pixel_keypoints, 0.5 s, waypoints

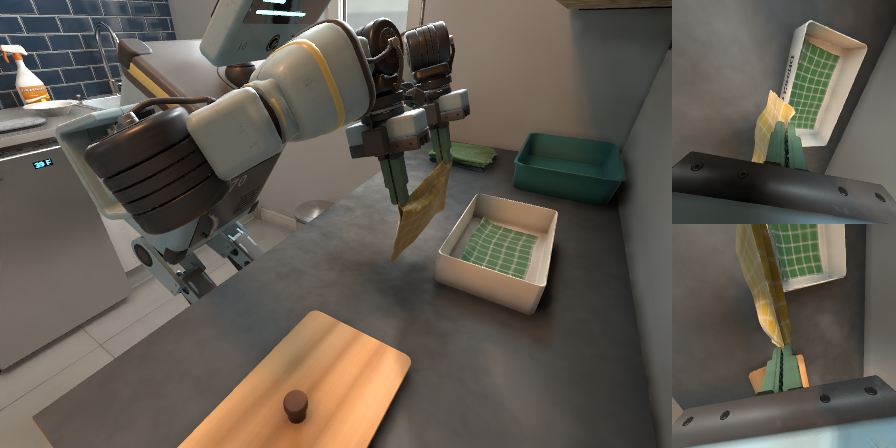R 101 -45 522, 26 90 34, 79 0 -61, 2. L 221 -135 673, 26 90 34, 79 1 -62, 2. Base. Camera 436, -1 -86 -51

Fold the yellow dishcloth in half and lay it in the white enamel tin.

R613335543623446528639442522 L646305534662390526654392521 B499500500
